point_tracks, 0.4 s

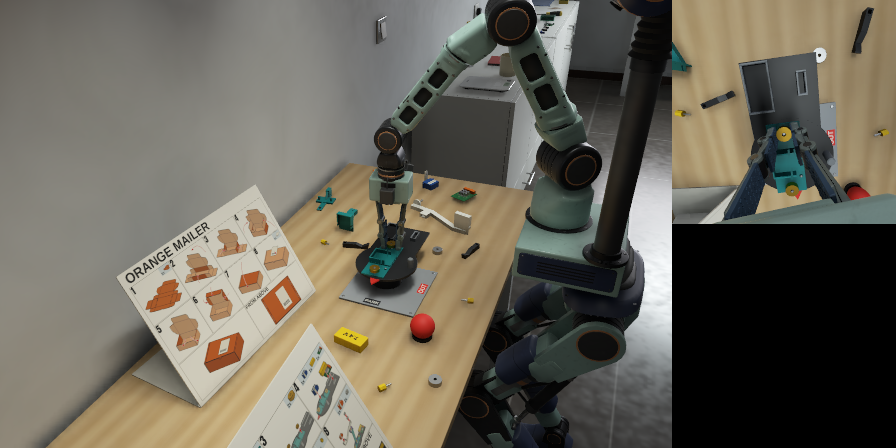R 139 41 1460, 5 86 50, 95 11 -29, 23. Base. Camera 865, -4 -86 -50
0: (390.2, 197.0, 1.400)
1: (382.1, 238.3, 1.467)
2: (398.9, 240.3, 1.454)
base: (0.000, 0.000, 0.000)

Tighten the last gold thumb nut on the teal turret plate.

0: (389.9, 196.8, 1.399)
1: (388.5, 237.0, 1.468)
2: (391.6, 240.9, 1.452)
